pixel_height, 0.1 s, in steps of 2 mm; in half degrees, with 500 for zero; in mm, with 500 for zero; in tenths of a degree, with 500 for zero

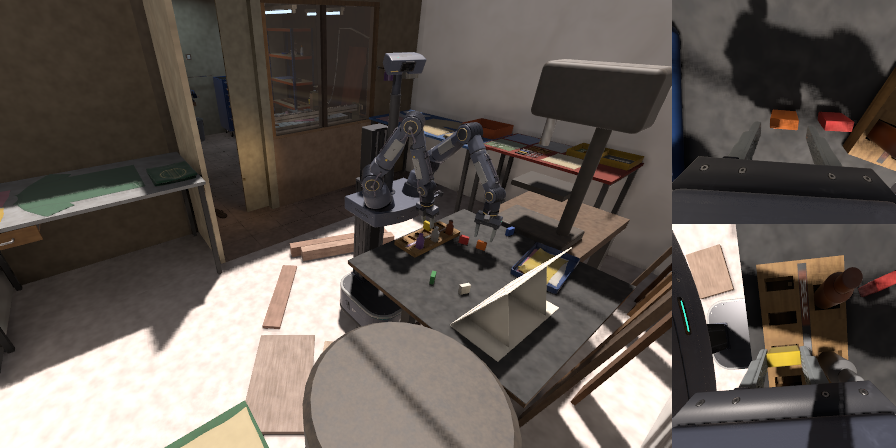R 474 886 1500, 19 97 14, 58 0 -82, 43. L 715 886 1375, 0 100 0, -79 0 61, 62. Base. Camera 1759, 0 51 86, 100 0 0

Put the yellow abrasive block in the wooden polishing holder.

R427223436500500500495 L483236437 B500500500
